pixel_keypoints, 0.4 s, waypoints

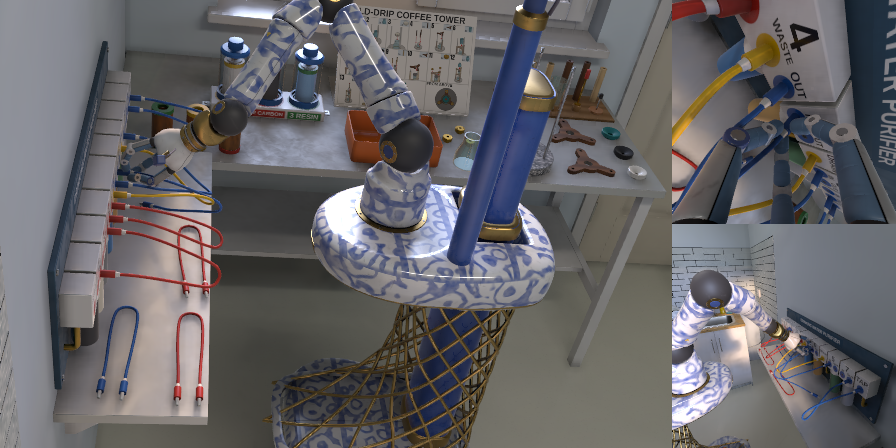R -424 -108 1837, -84 41 34, -33 -91 26, 8, tips 0 -9 147, 14 8 143, -10 2 146. Base. Camera 1253, 14 -79 -59

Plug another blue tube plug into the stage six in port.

R343385502300430503297416502t500520488i480489490m525489482 B501500500
